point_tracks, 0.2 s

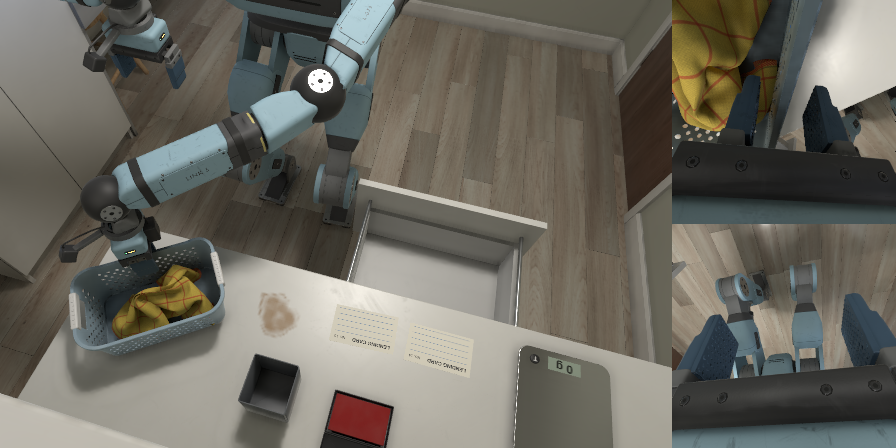R -345 -286 835, -3 51 86, -96 -24 11, 94. L -369 67 858, 2 62 78, -36 -73 59, 40. Camera 1659, 3 -51 -86
0: (128.2, 12.3, 0.732)
1: (179.7, 77.2, 0.829)
2: (124.0, 64.7, 0.841)
10: (119.5, 218.6, 0.764)
11: (142.8, 246.0, 0.875)
12: (146.0, 270.1, 0.840)

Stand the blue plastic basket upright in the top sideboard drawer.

0: (128.1, 12.2, 0.732)
1: (179.7, 77.0, 0.829)
2: (124.0, 64.6, 0.841)
10: (120.2, 219.0, 0.766)
11: (143.3, 246.3, 0.877)
12: (146.5, 270.4, 0.842)
